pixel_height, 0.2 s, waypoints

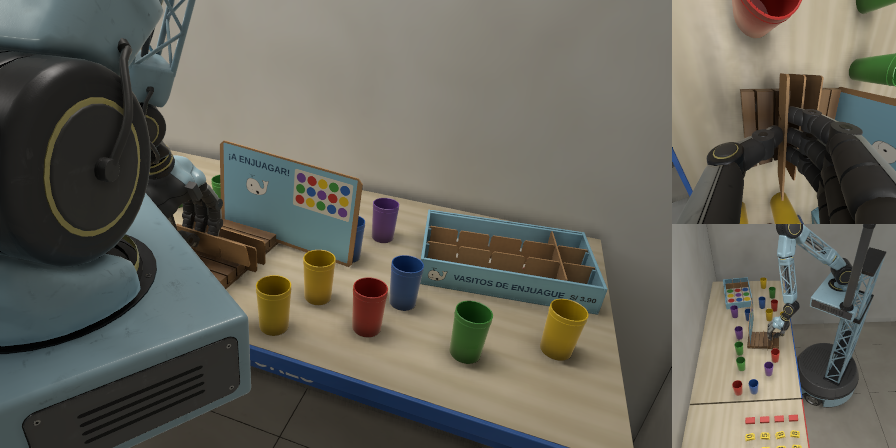R -245 500 841, 18 91 37, 39 -41 82, 0, tips 0 -12 176, 30 9 177, 0 10 177, -30 10 177. Base. Camera 584, 3 49 87, 100 -5 0

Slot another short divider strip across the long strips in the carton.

R194220111499501499500t500511495i500495498m500494498r500496498 B500500500
